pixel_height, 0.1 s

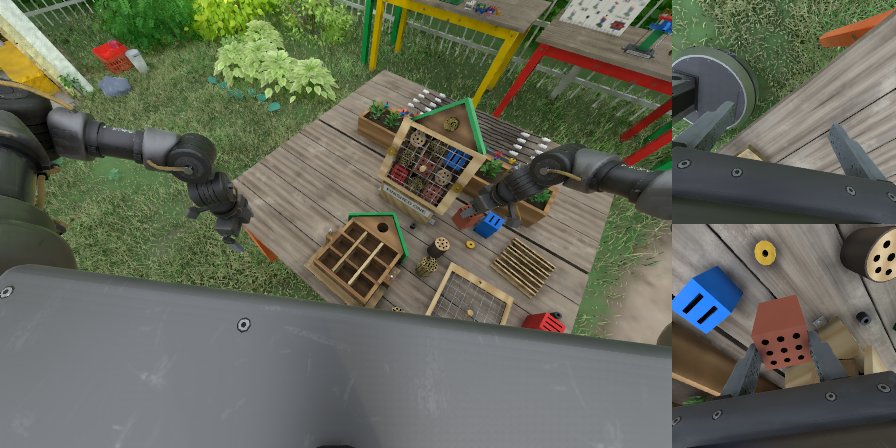R 462 646 401, -7 98 20, -93 1 -37, 54. L -281 617 312, 0 100 0, 6 0 100, 110. Base. Camera 776, 0 88 48, 100 0 0

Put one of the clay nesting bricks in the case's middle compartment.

R475212156498481498490 L244230160 B500500500
